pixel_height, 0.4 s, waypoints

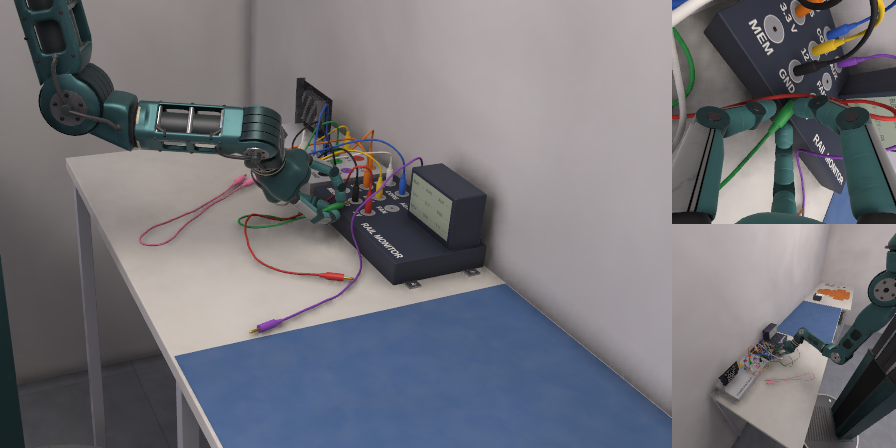R 31 630 1317, 71 62 35, 66 -40 -64, 19, tips 0 -18 153, 16 9 153, -15 9 153. Base. Camera 677, 3 45 89, 100 -6 0

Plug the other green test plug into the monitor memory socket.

R330204047499500502495t500505500i499500500m504497500 B500500500
